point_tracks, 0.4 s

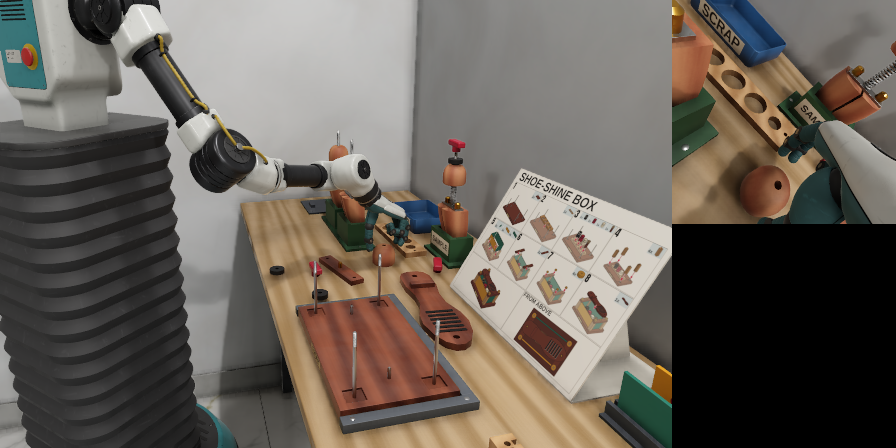R 120 47 1333, 0 95 33, 87 -16 46, 68, tips 15 5 124, 24 88 126, 7 89 125, -10 40 66, -22 39 59. Base. Camera 536, -1 -94 -33
0: (384.9, 195.1, 1.294)
1: (368.5, 245.2, 1.313)
2: (398.2, 238.8, 1.354)
3: (0.015, 0.005, 0.124)
4: (0.024, 0.088, 0.126)
5: (0.007, 0.089, 0.125)
6: (-0.010, 0.040, 0.066)
7: (-0.022, 0.039, 0.059)
base: (0.000, 0.000, 0.000)

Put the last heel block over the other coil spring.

0: (384.2, 204.2, 1.302)
1: (367.9, 254.0, 1.320)
2: (397.5, 247.3, 1.361)
4: (0.024, 0.089, 0.125)
7: (-0.021, 0.039, 0.059)
